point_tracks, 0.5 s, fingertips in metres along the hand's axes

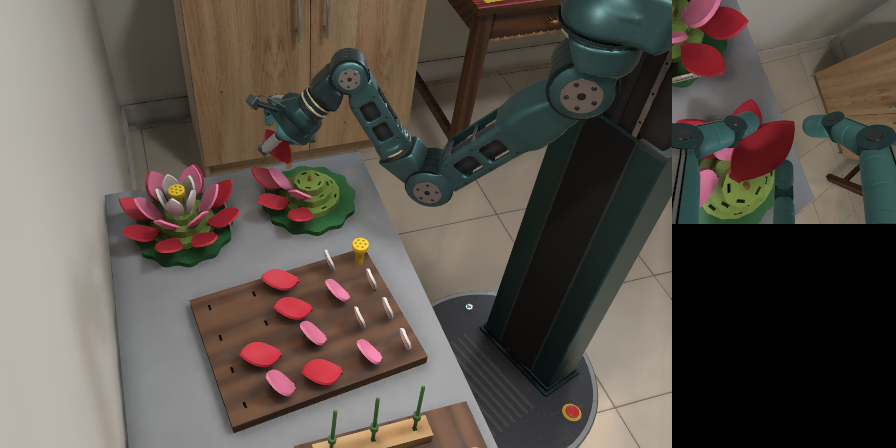R -122 -178 1359, -45 16 88, 56 -72 42, 47, tips 0 -34 152, 24 14 151, -30 17 152. Base. Camera 1057, 3 -68 -74
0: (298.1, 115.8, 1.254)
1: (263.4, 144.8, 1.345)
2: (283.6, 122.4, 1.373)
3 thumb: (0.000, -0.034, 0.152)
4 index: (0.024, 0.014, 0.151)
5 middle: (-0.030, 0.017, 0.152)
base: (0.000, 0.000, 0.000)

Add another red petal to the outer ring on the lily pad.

0: (301.9, 119.1, 1.340)
1: (272.7, 141.5, 1.440)
2: (295.2, 123.3, 1.462)
3 thumb: (0.000, -0.032, 0.152)
4 index: (0.026, 0.015, 0.151)
5 middle: (-0.028, 0.016, 0.152)
base: (0.000, 0.000, -0.001)
